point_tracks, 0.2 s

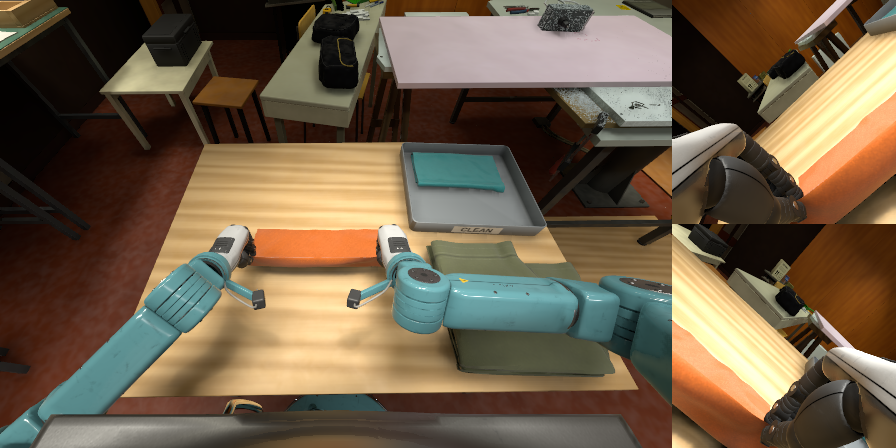R 100 65 571, 1 34 94, 3 -94 34, 0, tips 16 38 126, 22 50 126, 9 51 126. L -187 66 571, 0 34 94, 2 94 -34, 0, tips 16 -38 125, 21 -51 126, 6 -48 126. Base. Head 0 55. Camera 1303, 0 -57 -82
0: (392.7, 237.1, 0.458)
1: (381.7, 257.7, 0.567)
2: (381.4, 248.6, 0.574)
3: (0.016, 0.038, 0.126)
4: (0.022, 0.050, 0.126)
5: (0.009, 0.051, 0.126)
10: (226.9, 237.3, 0.458)
11: (247.6, 258.4, 0.567)
12: (248.5, 249.2, 0.574)
13: (0.016, -0.038, 0.125)
14: (0.021, -0.051, 0.126)
15: (0.006, -0.048, 0.126)
base: (0.000, 0.000, 0.000)
head: (0.000, 0.961)

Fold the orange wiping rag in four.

0: (391.7, 248.3, 0.465)
1: (381.1, 266.5, 0.575)
2: (380.9, 257.4, 0.582)
3: (0.019, 0.075, 0.107)
4: (0.018, 0.026, 0.114)
5: (0.005, 0.038, 0.119)
10: (228.6, 248.5, 0.466)
11: (248.7, 267.2, 0.575)
12: (249.5, 258.1, 0.582)
13: (0.019, -0.075, 0.106)
14: (0.019, -0.028, 0.114)
15: (0.005, -0.035, 0.119)
head: (-0.002, 0.960)
